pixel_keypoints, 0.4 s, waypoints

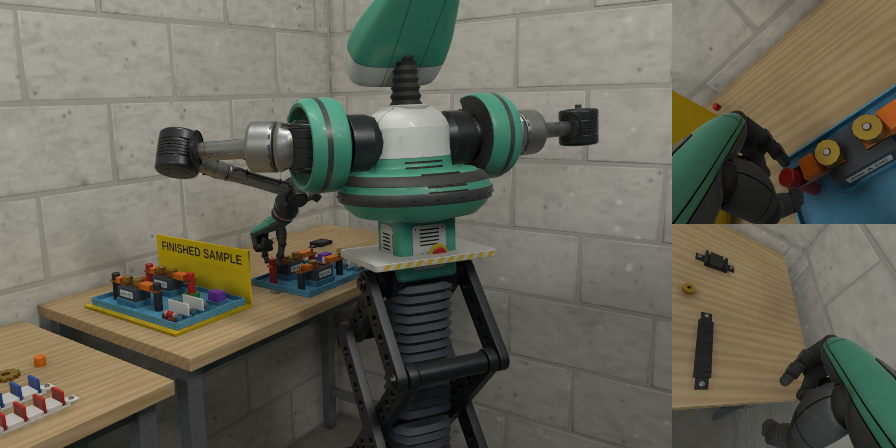R 284 -79 1886, 3 98 20, -36 -18 92, 24, tips 15 20 124, 15 74 126, 7 44 74, -10 40 66, -22 39 59. L -171 96 1691, 2 98 21, 79 11 -60, 14, tips 15 -26 125, 15 -67 126, 6 -43 70, -10 -41 61, -22 -40 56. Base. Camera 502, -3 -98 -20

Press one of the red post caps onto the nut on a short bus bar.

R593400500t500500500i500500500m500500500r500500500l501500499 L434483499441550497430546500t500500500i500500500m500500504r500500504l500500502
